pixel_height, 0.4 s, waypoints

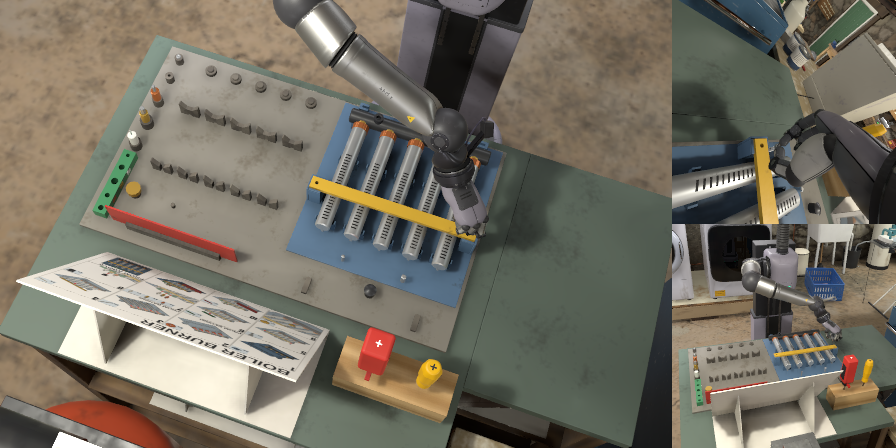R 255 1244 528, 4 100 1, 43 -1 -90, 0, tips 15 31 91, 15 47 92, 5 38 53, -8 36 47. Base. Camera 1344, 2 92 39, 100 -3 0

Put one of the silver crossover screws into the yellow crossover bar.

R469226094t501507497i501495498m500500500r500500500 B500500500
